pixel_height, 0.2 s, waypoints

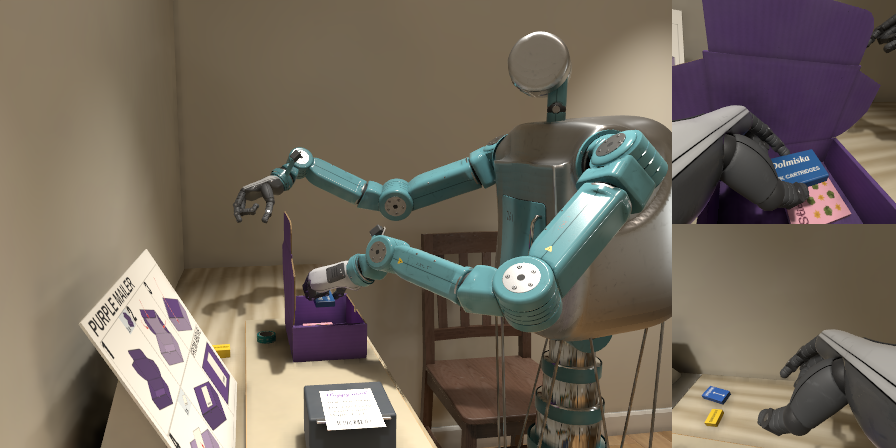R -208 192 1414, -2 71 -70, -100 0 2, 30, tips 15 16 124, 15 78 125, 6 44 74. L -31 334 1210, -13 66 74, 98 0 18, 25, tips 15 -18 124, 15 -71 126, 7 -45 64. Base. Camera 456, 0 15 99, 100 0 0

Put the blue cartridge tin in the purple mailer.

R251217263500500500501t500500500i500500500m500500501 L319290120501503500485t501488499i501510497m500500499 B500500500
